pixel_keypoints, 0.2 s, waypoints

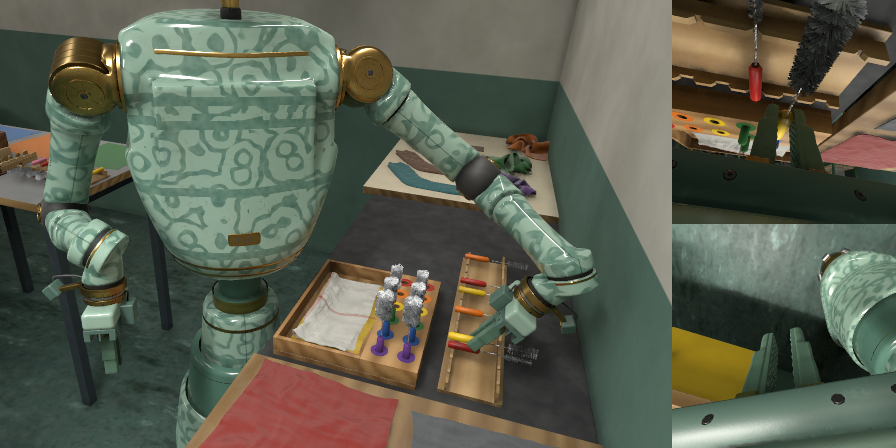R -380 236 856, -3 95 31, -19 -31 93, 15. L 255 211 911, -58 65 50, -34 37 -87, 13. Base. Camera 646, 5 -90 -43

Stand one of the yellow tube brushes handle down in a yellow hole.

R270610500 L684583525637650522640642516 B500500500
